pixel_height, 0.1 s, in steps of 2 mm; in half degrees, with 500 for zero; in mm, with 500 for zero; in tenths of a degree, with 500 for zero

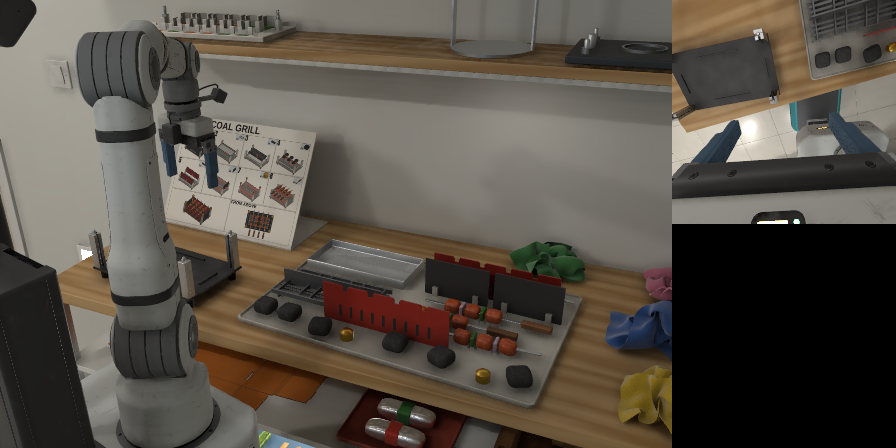R -300 474 1283, 0 100 0, 79 0 -61, 110. Base. Camera 1638, -1 42 91, 100 3 0

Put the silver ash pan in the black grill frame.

R203173581500494500460
